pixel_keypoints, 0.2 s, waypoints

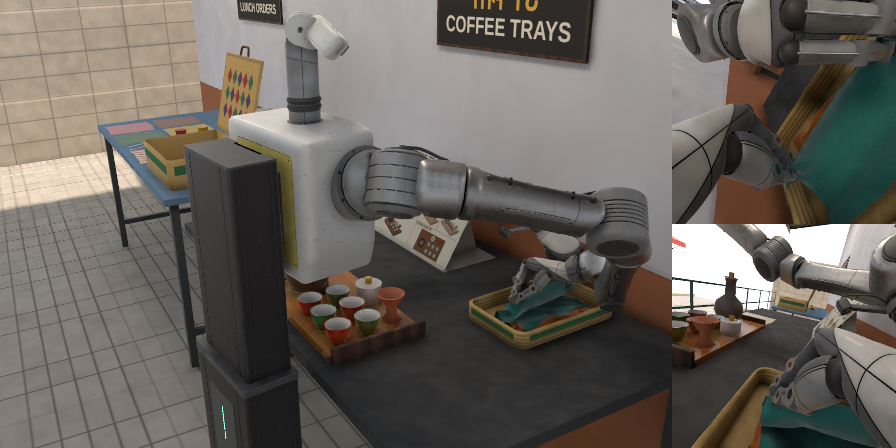R 430 175 1586, -52 78 36, -44 -60 67, 0, tips 18 45 135, 26 52 135, 6 51 136, -11 51 132. L 590 137 1676, 40 77 49, -45 -30 84, 0, tips 17 -44 136, 25 -54 136, 7 -52 136, -11 -51 131. Base. Camera 828, -4 -93 -36

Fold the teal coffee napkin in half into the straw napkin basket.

R714562495683621497678612497t503520493i497491496m500494497r500500500 L723534496731585497737590497t503478492i497511496m499506497r500499500 B500500500
